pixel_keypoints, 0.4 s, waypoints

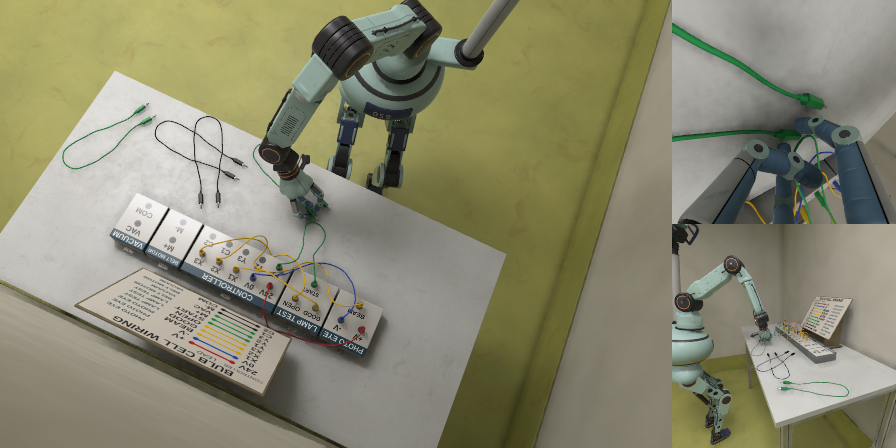R -79 -42 1609, 30 64 71, 62 44 -65, 34, tips 0 29 103, 20 11 146, -20 11 147. Base. Camera 1531, 11 -30 -95

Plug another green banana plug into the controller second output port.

R457434500469474494474480506t500500500i487492494m514492493
